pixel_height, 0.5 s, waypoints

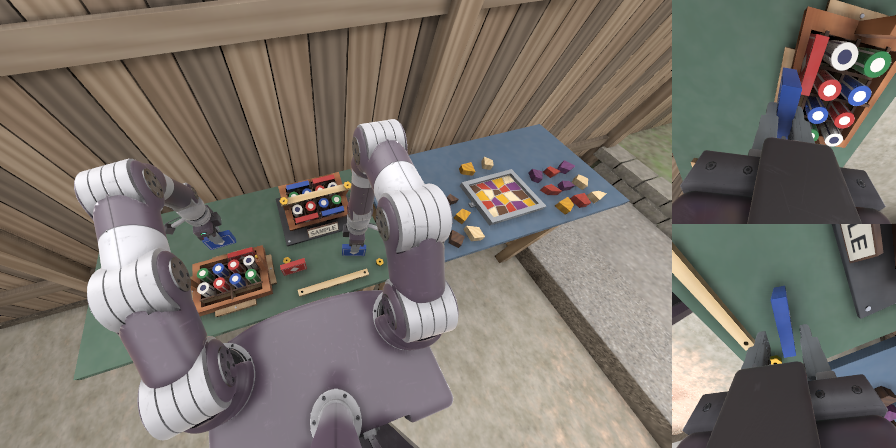R 70 812 409, 0 100 0, 2 0 100, 39. L -408 744 400, 1 100 0, 33 0 -94, 19. Base. Camera 904, 0 85 52, 100 0 0

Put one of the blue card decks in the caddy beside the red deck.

R354243092500500500499 L204255117500503500494 B500500500
